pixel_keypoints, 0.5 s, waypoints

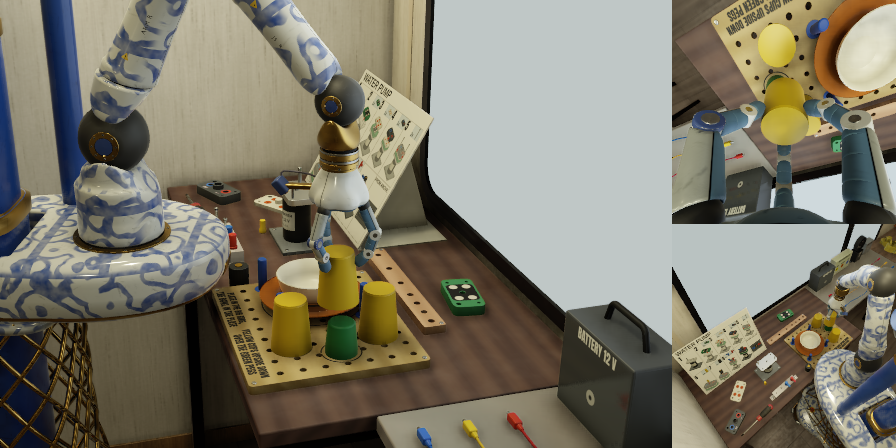R 3 51 1498, -1 92 39, 60 -30 74, 49, tips 0 -32 146, 29 16 146, -28 16 146. Base. Camera 799, 0 -92 -38

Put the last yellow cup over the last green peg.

R506463495494579498515562491t500508498i488493496m510495496 B500500500
